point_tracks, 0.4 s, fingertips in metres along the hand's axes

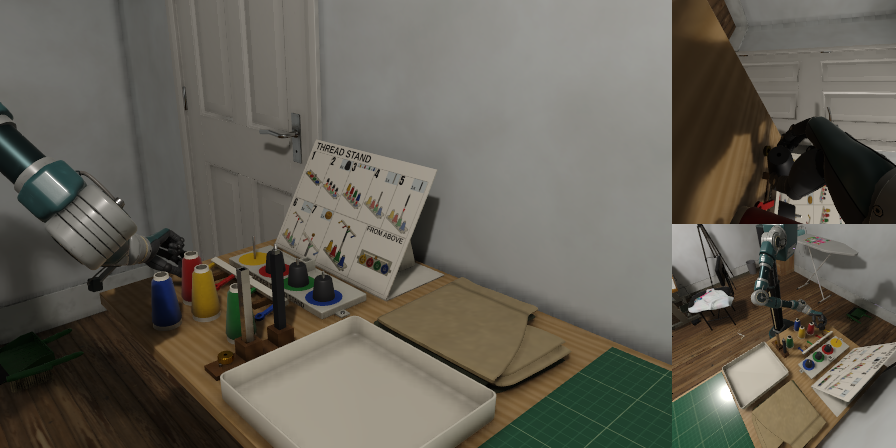R -347 99 1353, 71 47 52, -30 -48 83, 35, tips 15 21 124, 24 71 125, 6 72 125, -10 40 63, -21 39 57. Base. Camera 1384, -2 -94 -35
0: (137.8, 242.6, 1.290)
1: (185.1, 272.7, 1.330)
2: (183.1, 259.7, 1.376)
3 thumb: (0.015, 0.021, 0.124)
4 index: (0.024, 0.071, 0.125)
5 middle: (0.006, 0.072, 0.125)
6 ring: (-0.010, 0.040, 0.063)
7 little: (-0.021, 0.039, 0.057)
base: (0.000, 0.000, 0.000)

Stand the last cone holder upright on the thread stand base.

0: (139.4, 231.0, 1.283)
1: (183.6, 263.2, 1.331)
2: (185.4, 250.6, 1.361)
3 thumb: (0.017, 0.042, 0.119)
4 index: (0.022, 0.060, 0.123)
5 middle: (0.006, 0.060, 0.122)
6 ring: (-0.010, 0.040, 0.059)
7 little: (-0.020, 0.040, 0.054)
